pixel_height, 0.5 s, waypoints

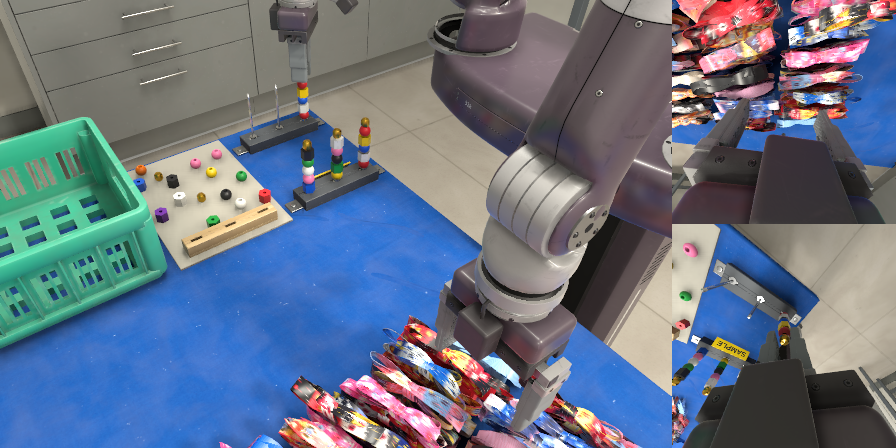R -63 446 885, 0 100 0, 17 0 99, 20. L 147 459 280, 0 100 0, -56 0 83, 94. Base. Camera 566, 0 68 73, 100 0 0

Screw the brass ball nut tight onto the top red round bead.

R301070120501374500500 L485372107500500500500 B500500500
